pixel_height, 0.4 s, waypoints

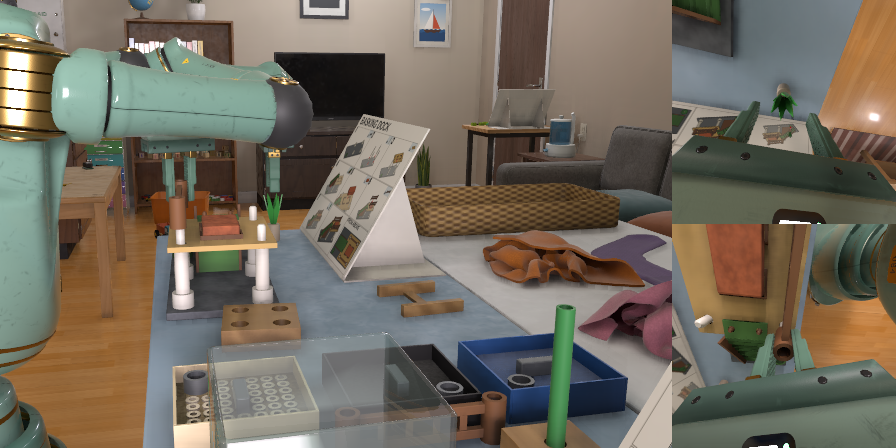R -260 202 1153, 0 100 1, -86 0 -51, 22. L -134 235 1475, 0 100 0, -19 0 98, 66. Base. Camera 360, 0 21 98, 100 0 0

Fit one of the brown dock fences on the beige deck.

R180206136500500500478 L272182126 B500500500
